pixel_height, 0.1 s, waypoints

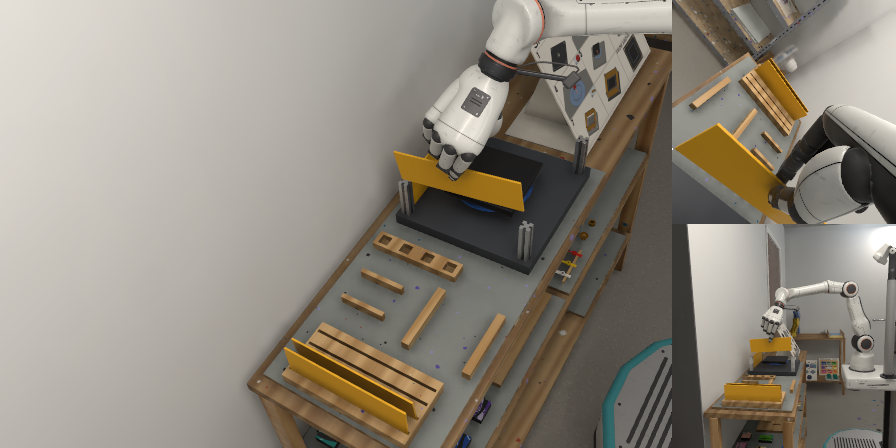R 80 920 932, -23 94 24, -57 6 -82, 0, tips 21 56 176, 24 75 178, 9 64 89, -15 60 80, -31 59 72. Base. Camera 1159, -11 74 67, 99 15 0

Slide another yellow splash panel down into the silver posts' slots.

R482133238501498502500t502517494i503483493m500500500r500500500l501500500 B500499500
